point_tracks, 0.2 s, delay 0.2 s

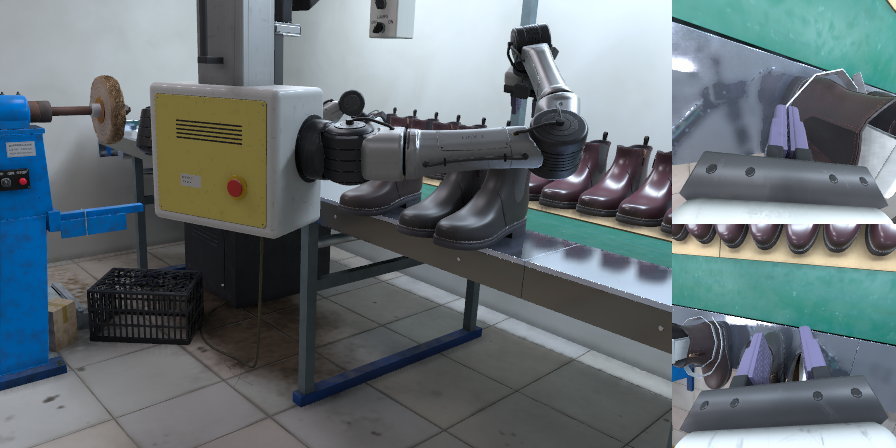R 451 -275 1454, 17 69 70, 83 28 -48, 36. L 130 -190 1738, 50 85 18, 62 -20 -76, 1. Base. Camera 1136, 3 -97 -26
0: (528.1, 62.5, 1.370)
1: (513.8, 104.6, 1.468)
2: (537.2, 109.1, 1.441)
10: (360.4, 118.6, 1.716)
11: (383.6, 154.9, 1.730)
12: (378.6, 157.0, 1.746)
base: (0.000, 0.000, 0.000)

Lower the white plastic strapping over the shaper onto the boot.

0: (528.1, 62.4, 1.370)
1: (513.8, 104.5, 1.468)
2: (537.2, 109.1, 1.441)
10: (360.4, 118.7, 1.716)
11: (385.8, 154.0, 1.724)
12: (376.7, 157.7, 1.753)
